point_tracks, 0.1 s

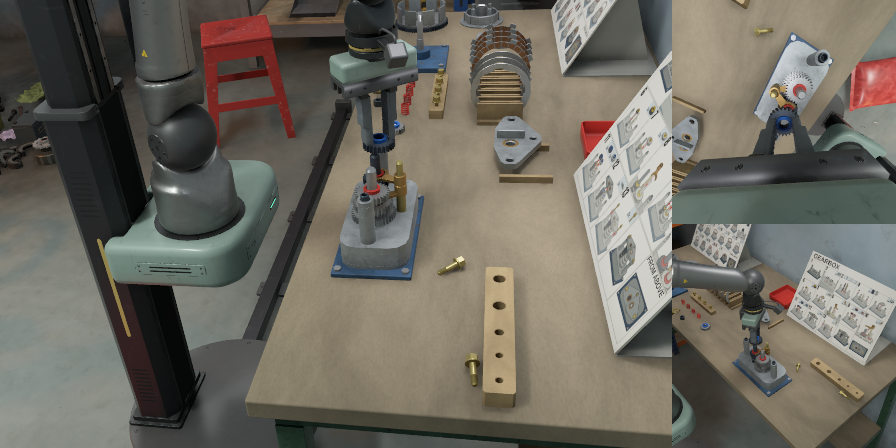R 60 -130 1064, 9 83 55, -91 29 -29, 23. Camera 638, -9 -83 -55
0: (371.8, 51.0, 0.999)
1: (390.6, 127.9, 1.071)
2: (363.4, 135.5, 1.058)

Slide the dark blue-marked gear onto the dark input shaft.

0: (367.4, 51.6, 0.998)
1: (379.1, 130.6, 1.067)
2: (366.4, 134.1, 1.061)
